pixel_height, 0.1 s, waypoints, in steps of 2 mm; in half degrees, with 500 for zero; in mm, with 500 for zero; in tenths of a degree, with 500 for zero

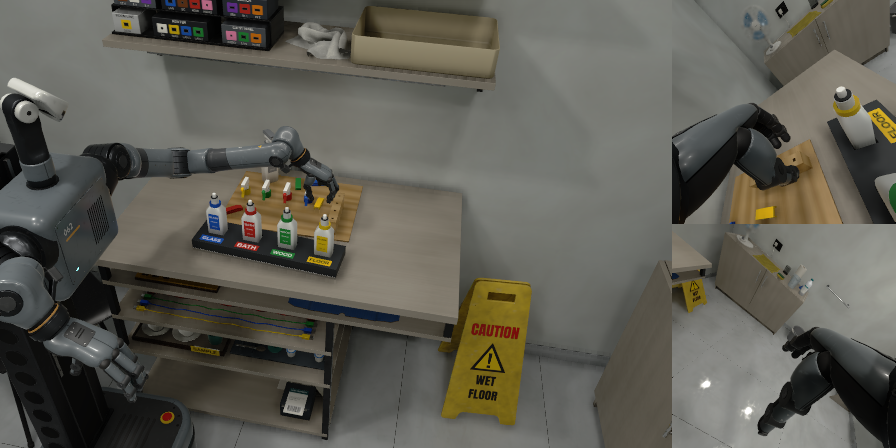R -368 841 647, 0 100 0, 99 0 -16, 96, tips 17 -13 122, 29 106 123, 6 107 125, -18 107 121. L -10 1060 1523, 3 100 2, -100 2 2, 38, tips 17 -19 124, 26 -74 125, 6 -74 125, -13 -40 67. Base. Camera 2051, 2 61 79, 100 -4 0

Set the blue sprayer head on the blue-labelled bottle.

R106374605 L316191482500504500499t500500500i500500500m500500500r500500498 B500500500
